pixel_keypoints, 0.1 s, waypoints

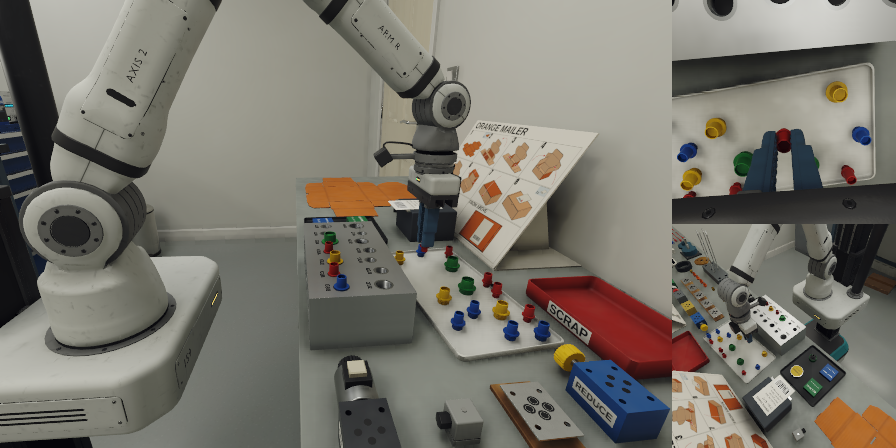R 160 25 606, -1 94 34, -12 -34 93, 11. Base. Camera 1114, 1 -94 -34

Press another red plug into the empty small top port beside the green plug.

R556391501553494510550489492
